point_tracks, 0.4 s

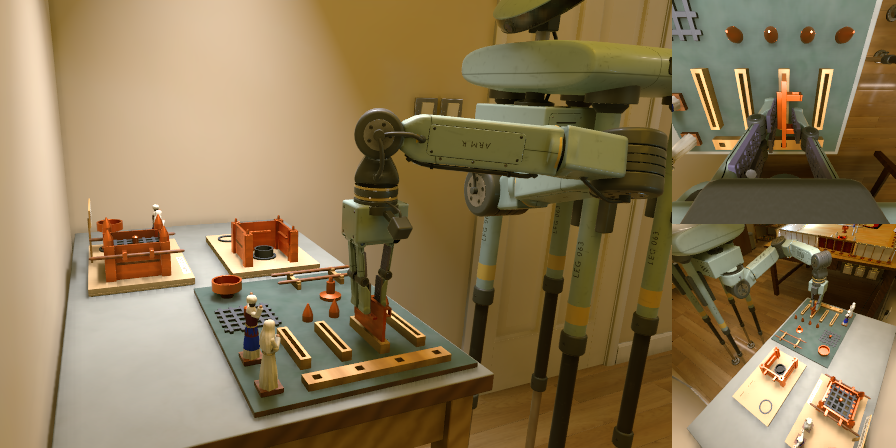R 53 110 794, -3 97 25, 91 -7 40, 20. Base. Camera 383, 3 -97 -25
0: (373.5, 218.8, 0.764)
1: (357.9, 297.1, 0.786)
2: (381.2, 293.7, 0.802)
base: (0.000, 0.000, 0.000)

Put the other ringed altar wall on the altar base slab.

0: (373.5, 218.6, 0.765)
1: (363.7, 296.1, 0.790)
2: (375.4, 294.3, 0.798)
